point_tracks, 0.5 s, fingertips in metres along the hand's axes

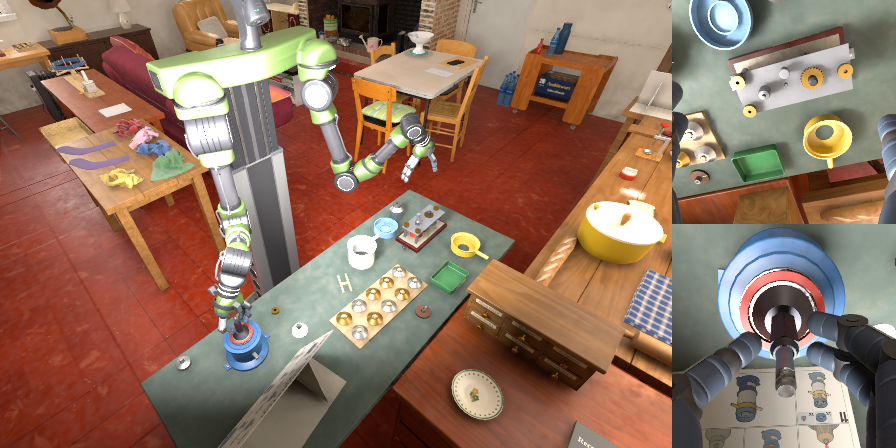R -307 312 1093, 4 73 68, 53 -59 61, 30, tips 0 -24 145, 12 24 146, -12 23 146. L 349 -211 1449, 3 75 66, 91 -29 29, 126, tips 0 75 145, 12 -74 147, -12 -74 147. Base. Camera 1875, -3 -75 -66
0: (227.0, 300.4, 1.011)
1: (230.9, 329.0, 1.078)
2: (242.1, 316.7, 1.108)
3 thumb: (0.000, -0.024, 0.145)
4 index: (0.012, 0.024, 0.146)
5 middle: (-0.012, 0.023, 0.146)
10: (423.1, 146.2, 1.370)
11: (433.9, 167.8, 1.470)
12: (404.2, 176.6, 1.428)
13 thumb: (0.000, 0.075, 0.145)
14 index: (0.012, -0.074, 0.147)
15 middle: (-0.012, -0.074, 0.147)
base: (0.000, 0.000, 0.000)

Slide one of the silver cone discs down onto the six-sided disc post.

0: (224.4, 280.1, 0.954)
1: (226.7, 314.5, 1.013)
2: (242.2, 296.5, 1.058)
3 thumb: (0.000, -0.037, 0.145)
4 index: (0.012, 0.036, 0.146)
5 middle: (-0.012, 0.036, 0.146)
